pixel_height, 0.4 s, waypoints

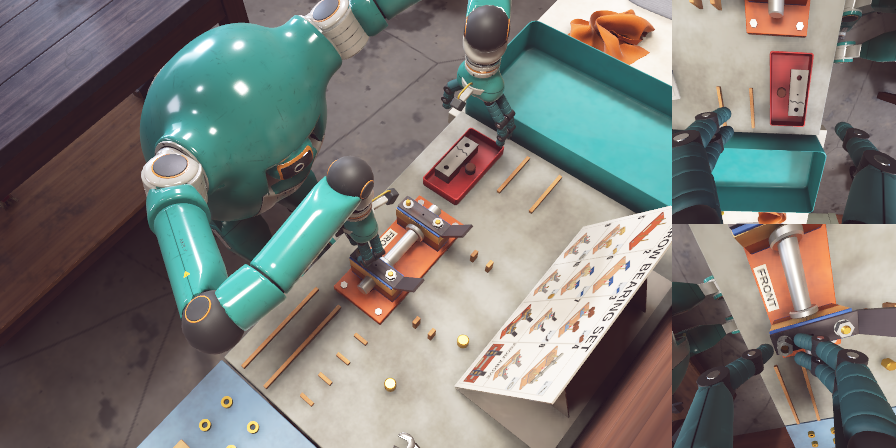R -72 1098 576, -1 100 1, 56 2 -83, 22, tips 0 -20 146, 12 19 147, -12 19 147. L 158 1034 806, 0 100 1, -74 -1 67, 115, tips 0 66 145, 12 -65 147, -12 -65 147. Base. Camera 1209, -9 86 49, 99 11 0

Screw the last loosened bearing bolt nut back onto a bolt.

R360248105500500500495t500504500i500495500m500496500 L474118175500500499501t500500500i500500500m500500500 B499500500
